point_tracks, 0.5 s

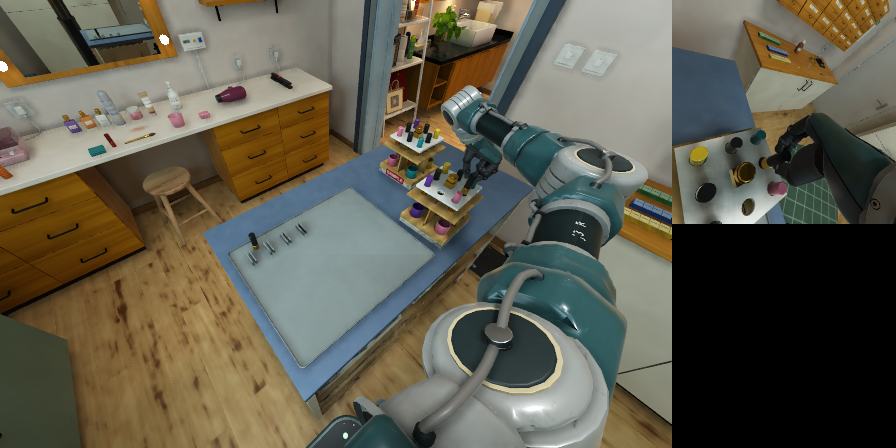R 399 -144 738, 0 66 75, 99 10 -8, 10, tips 15 34 124, 23 57 124, 6 63 125, -10 43 56, -22 42 51. Base. Head -39 48. Camera 712, 1 -65 -76
0: (490.9, 136.0, 0.648)
1: (466.3, 173.3, 0.740)
2: (477.1, 174.2, 0.737)
3: (0.015, 0.034, 0.124)
4: (0.023, 0.057, 0.124)
5: (0.006, 0.063, 0.125)
6: (-0.010, 0.043, 0.056)
7: (-0.022, 0.042, 0.051)
base: (0.000, 0.000, 0.000)
head: (-0.683, 0.837)

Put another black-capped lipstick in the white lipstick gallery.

0: (487.1, 139.6, 0.661)
1: (466.2, 176.5, 0.751)
2: (473.2, 177.0, 0.749)
3: (0.015, 0.045, 0.120)
4: (0.022, 0.054, 0.123)
5: (0.006, 0.054, 0.121)
6: (-0.011, 0.044, 0.055)
7: (-0.021, 0.041, 0.051)
